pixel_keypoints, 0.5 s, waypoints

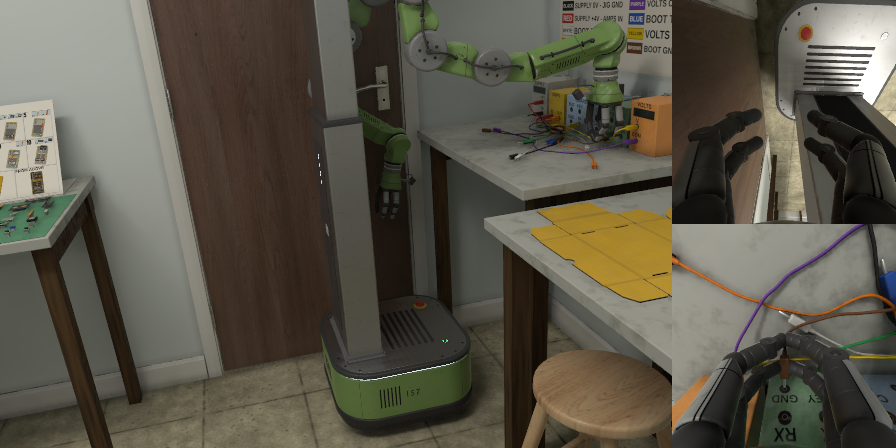R 721 -237 1614, 10 93 35, -21 -32 92, 0, tips 19 -2 146, 18 7 146, -18 11 145, -18 -10 145. L 169 -38 2077, -14 94 30, 19 33 -93, 50, tips 18 33 146, 18 -33 146, -18 -33 146, -18 33 146. Base. Camera 1305, -10 -93 -35

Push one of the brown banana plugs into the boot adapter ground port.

R770302501770369501765367501t500528481i500460471m500462474r500537474 L553433500550488498545477502t500500500i500500500m500500500r500500500 B500500500
